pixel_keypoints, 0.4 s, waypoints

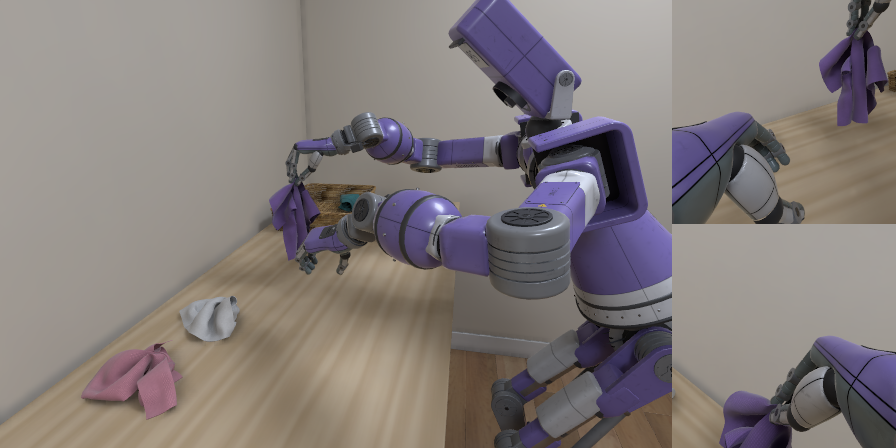R -107 -117 1153, -47 82 32, -88 -48 -6, 0, tips 15 37 126, 22 51 126, 5 50 127, -12 47 122. L -20 88 955, 0 72 70, 94 24 -25, 45, tips 15 -17 125, 21 -77 126, 4 -77 125, -13 -77 121. Base. Camera 1333, -3 -95 -30

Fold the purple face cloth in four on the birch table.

R499341475481409475474403476t501522492i498487495m500493496r500500500 L490510483509565499477554496t500500500i500500499m500500500r500500500 B500500500
